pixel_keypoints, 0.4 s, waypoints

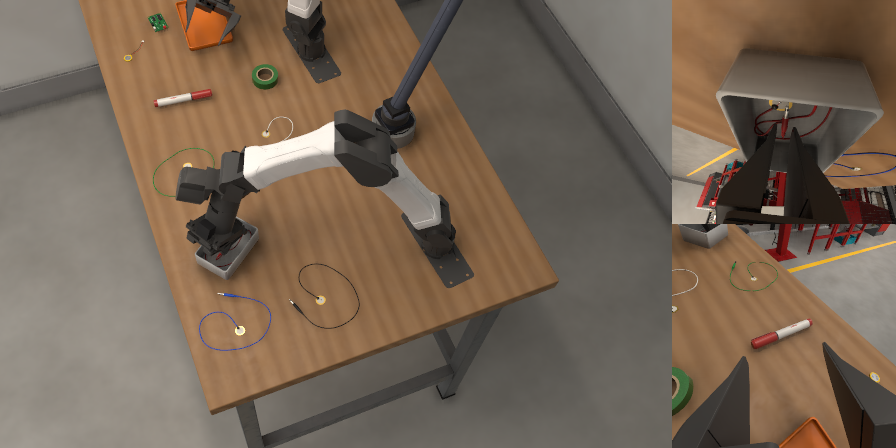R -301 -433 1745, -36 93 -1, -90 -35 -25, 75. L -234 49 1582, -31 73 61, 79 56 -27, 15. Camera 1434, 3 -49 -87

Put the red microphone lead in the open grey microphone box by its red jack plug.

L399459483394534483376515485
